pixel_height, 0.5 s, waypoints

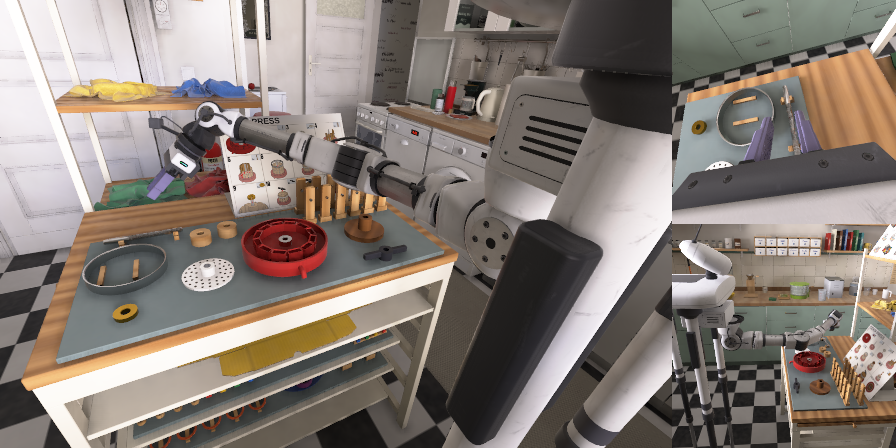R -419 326 701, -63 71 -32, -44 0 90, 31. Base. Camera 477, 3 49 87, 100 -5 0

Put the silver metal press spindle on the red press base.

R158217074500500500500 B500500500
